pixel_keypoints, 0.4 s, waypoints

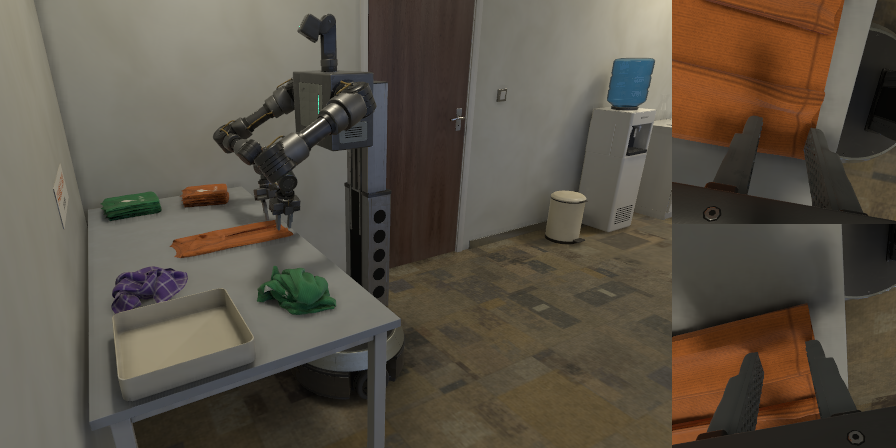R -266 -34 1872, 15 98 13, 89 -19 42, 34. L -205 6 1763, -10 83 56, 89 -18 43, 34. Base. Camera 1454, -2 -93 -36

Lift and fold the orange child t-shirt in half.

R431452504 L448470504454507504441511504 B500500500
